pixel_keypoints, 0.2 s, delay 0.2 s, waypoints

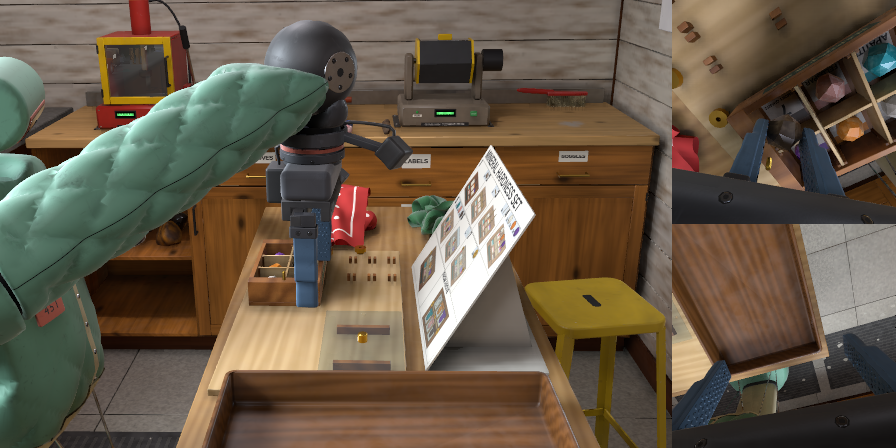R -22 48 797, 1 94 33, -10 33 -94, 110. L -58 19 1546, 1 94 34, -74 24 -63, 32. Camera 628, -1 -94 -34

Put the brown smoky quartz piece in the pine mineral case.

R476400501485533501470606501 L469436503467523509474520496
